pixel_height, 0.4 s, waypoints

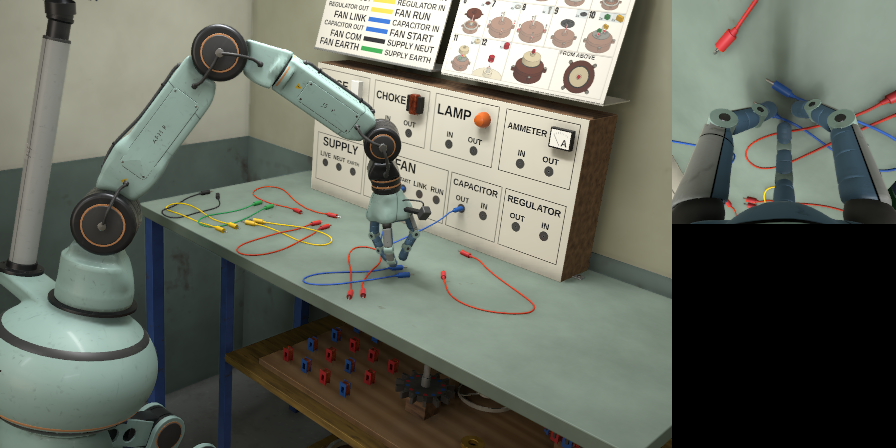R 160 587 1471, 19 98 7, -93 20 -30, 20, tips 0 -18 146, 16 9 147, -15 9 146. Base. Camera 630, 2 34 94, 100 -7 0

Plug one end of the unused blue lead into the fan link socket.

R401267023500500500499t500500500i500500500m500500500 B500500500
